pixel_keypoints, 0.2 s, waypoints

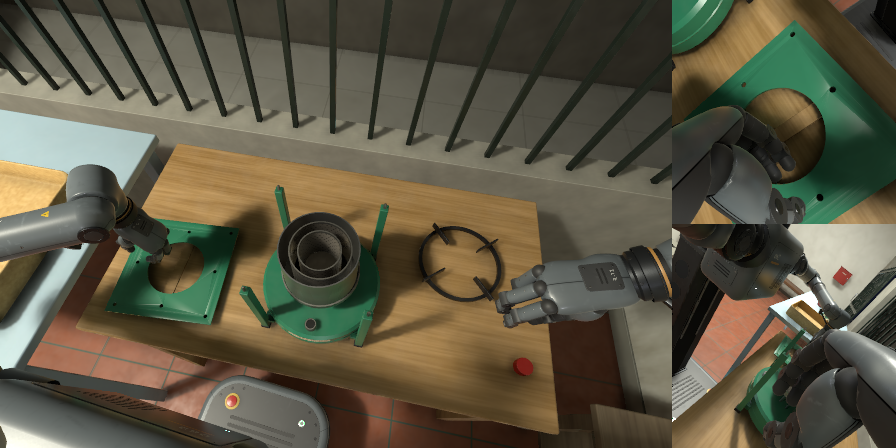R 269 133 498, -26 51 82, -97 -15 -21, 26, tips 16 26 123, 25 68 124, 6 68 125, -13 40 67. L -439 62 786, -54 35 77, -83 -37 -42, 26, tips 17 -26 123, 25 -68 124, 6 -68 124, -13 -40 67. Base. Camera 1520, 1 -49 -87

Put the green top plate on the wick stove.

R758591501700639501671634500t500500500i500500500m500500500r500500500 L313520512295539508316549509t500500500i500500500m500500500r500500500 B500500500
